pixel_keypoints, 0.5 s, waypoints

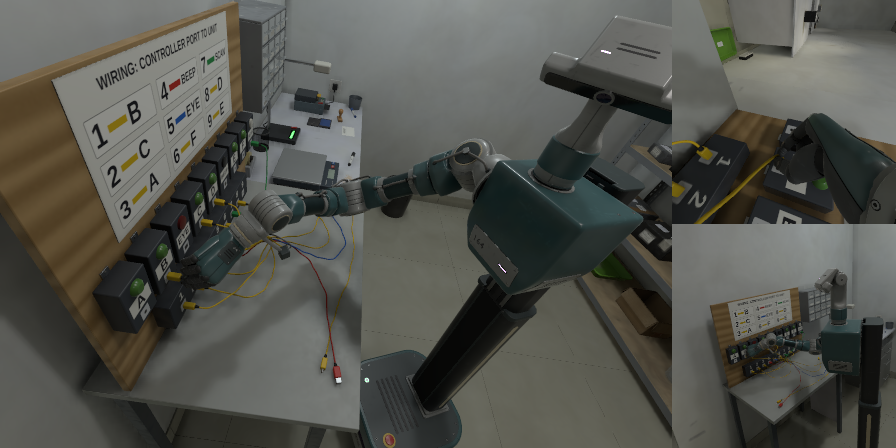R -311 112 667, -89 31 34, -7 64 -76, 0, tips 16 39 123, 17 54 124, 6 45 63, -10 43 56, -22 41 51. Base. Camera 1562, 15 -75 -65

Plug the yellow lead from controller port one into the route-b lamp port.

R393555501351572502347582502t502526487i504475487m500500501r500500500l500500500 B500500500
